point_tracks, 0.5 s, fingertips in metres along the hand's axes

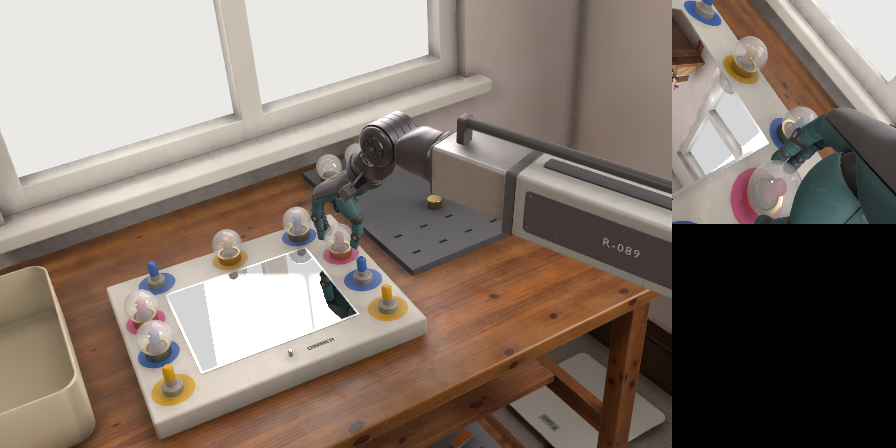R 4 18 1294, 10 84 53, -76 -29 59, 46, tips 14 14 122, 26 75 123, 9 76 123, -8 28 64, -17 31 56. Base. Camera 1566, -10 -84 -54
0: (330.2, 171.3, 1.230)
1: (352.4, 239.7, 1.274)
2: (322.5, 228.0, 1.313)
3 thumb: (0.014, 0.014, 0.122)
4 index: (0.026, 0.075, 0.123)
5 middle: (0.009, 0.076, 0.123)
6 ring: (-0.008, 0.028, 0.064)
7 little: (-0.017, 0.031, 0.056)
base: (0.000, 0.000, 0.000)

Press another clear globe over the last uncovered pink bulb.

0: (329.0, 154.2, 1.217)
1: (354.9, 225.1, 1.258)
2: (318.1, 211.4, 1.305)
3 thumb: (0.016, 0.008, 0.122)
4 index: (0.025, 0.084, 0.123)
5 middle: (0.008, 0.087, 0.123)
6 ring: (-0.008, 0.027, 0.069)
7 little: (-0.017, 0.031, 0.061)
